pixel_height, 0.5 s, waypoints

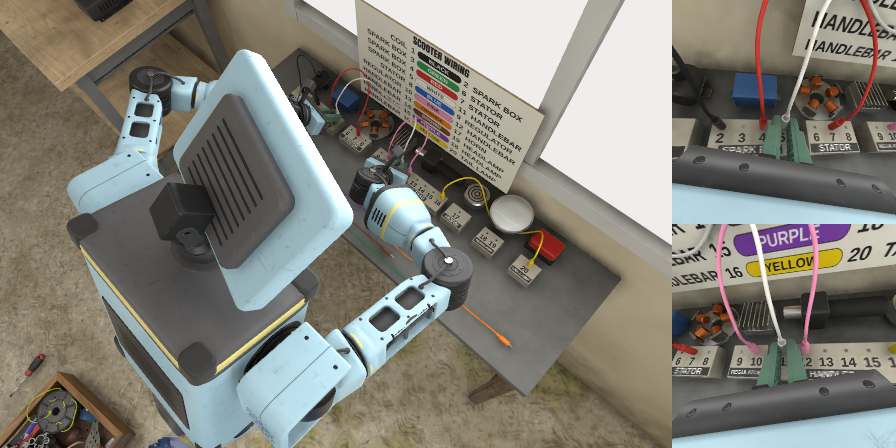R 65 1131 673, 43 64 64, 83 0 -55, 10. L -113 1131 849, 63 65 43, 56 1 -83, 10. Base. Camera 1189, -9 91 41, 100 10 0

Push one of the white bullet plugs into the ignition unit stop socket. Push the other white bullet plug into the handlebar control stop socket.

R399168044500500500490 L334117045500500501491 B500500500
